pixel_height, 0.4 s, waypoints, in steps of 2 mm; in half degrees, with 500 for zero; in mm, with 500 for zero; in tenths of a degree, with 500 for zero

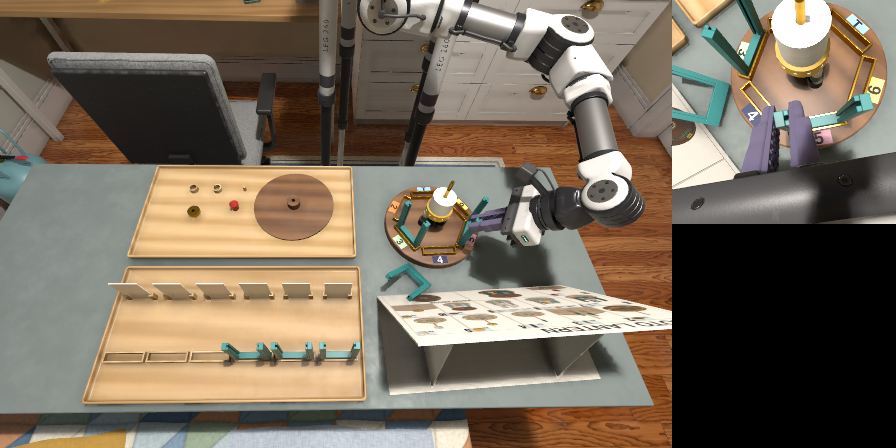R 306 583 352, -55 78 29, 45 -1 89, 10. Base. Camera 1509, 2 86 51, 100 -2 0

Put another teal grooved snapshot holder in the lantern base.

R475223461500500500490 B500500500
